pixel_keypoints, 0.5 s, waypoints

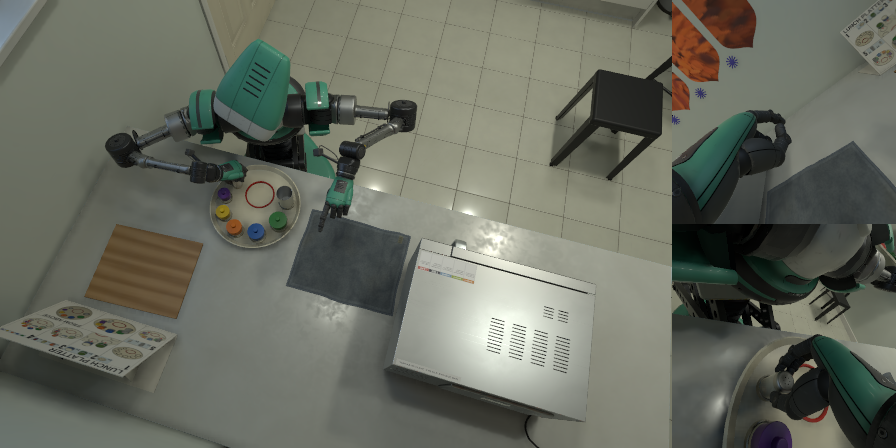R -376 -170 1647, 1 37 93, 78 -59 22, 24, tips 15 25 124, 24 64 125, 6 64 125, -10 43 56, -22 41 51. L -18 -20 1386, -13 74 66, 26 -62 74, 0, tips 33 -78 95, 29 -110 121, 5 -40 64, -10 -38 59, -22 -38 54. Base. Camera 1522, 0 -36 -93

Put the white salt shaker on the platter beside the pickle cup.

R392407499394437498405425499t500496500i500504500m500503500r500500500l500499500 L498444500t500500501i500500500m500500500r500500500l500500500 B500500500
